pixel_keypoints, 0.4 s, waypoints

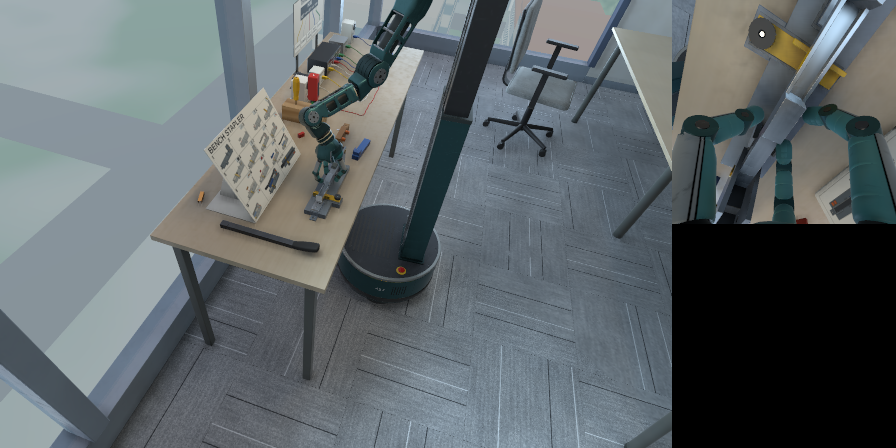R -30 -177 1497, -5 68 73, -95 -26 18, 41, tips 0 -33 152, 27 16 151, -20 11 149. Base. Camera 1024, 7 -69 -72

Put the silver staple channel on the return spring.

R493387501501430501482422502t500505500i498499501m491505505 B500500500
